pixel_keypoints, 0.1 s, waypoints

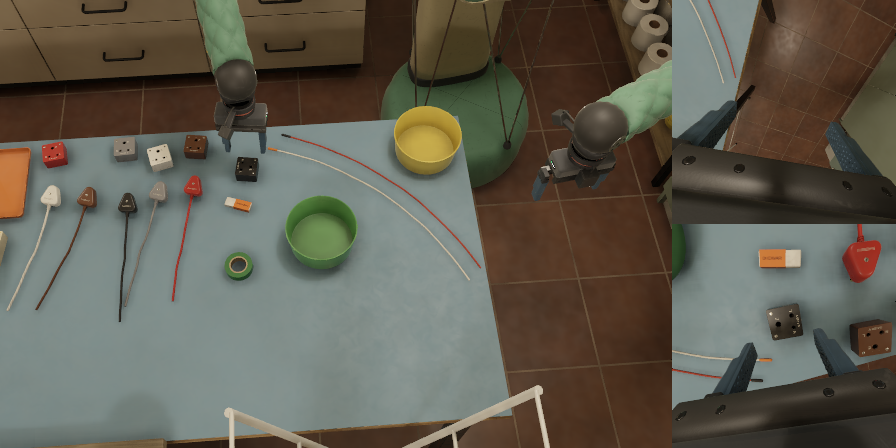R -209 -179 1654, -1 59 81, -100 -4 2, 70. L 453 -71 1411, 0 45 89, 98 -20 10, 110. Camera 1484, 0 -45 -89

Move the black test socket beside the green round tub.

R404337510429393508390390509 L746396500758435500696454500
